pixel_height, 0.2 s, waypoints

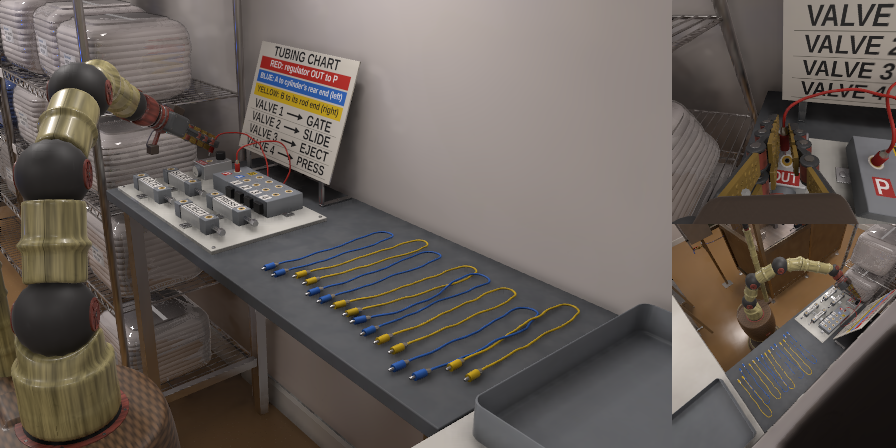R -342 531 1833, 56 53 64, 75 0 -66, 12. Camera 635, 0 39 92, 100 0 0

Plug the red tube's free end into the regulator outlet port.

R209142101500500500495
